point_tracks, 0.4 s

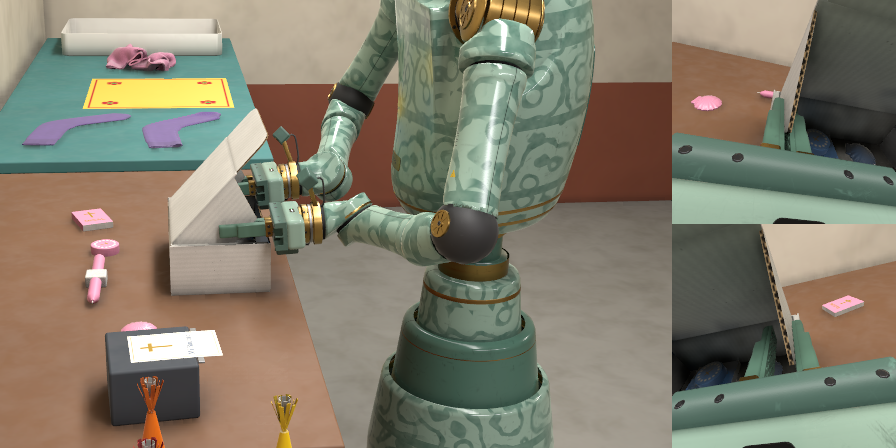R -220 -63 1871, -98 11 -14, -17 -33 93, 20. L -175 10 1664, -99 8 -12, -14 -31 94, 2. Base. Camera 667, 3 -94 -33
0: (278.8, 180.8, 1.888)
1: (213.4, 191.4, 1.853)
2: (212.0, 184.7, 1.890)
10: (299.9, 223.0, 1.679)
11: (225.1, 226.7, 1.675)
12: (225.7, 231.2, 1.654)
base: (0.000, 0.000, 0.000)

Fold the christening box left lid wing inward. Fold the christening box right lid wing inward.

0: (296.3, 178.6, 1.892)
1: (231.4, 189.4, 1.857)
2: (229.7, 182.7, 1.894)
10: (299.8, 223.6, 1.679)
11: (225.0, 227.7, 1.675)
12: (225.4, 231.7, 1.656)
